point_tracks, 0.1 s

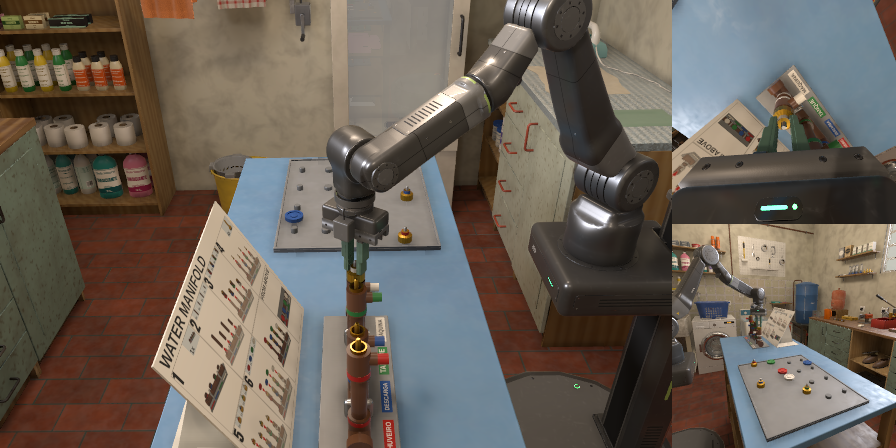R 35 74 1070, 2 85 52, 82 28 -50, 17. Base. Camera 791, -3 -85 -52
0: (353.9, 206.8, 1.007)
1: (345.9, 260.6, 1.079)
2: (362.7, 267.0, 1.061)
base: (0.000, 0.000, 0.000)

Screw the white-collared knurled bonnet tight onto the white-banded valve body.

0: (354.6, 209.7, 1.011)
1: (343.2, 261.9, 1.086)
2: (366.8, 270.9, 1.061)
base: (0.000, 0.000, -0.001)
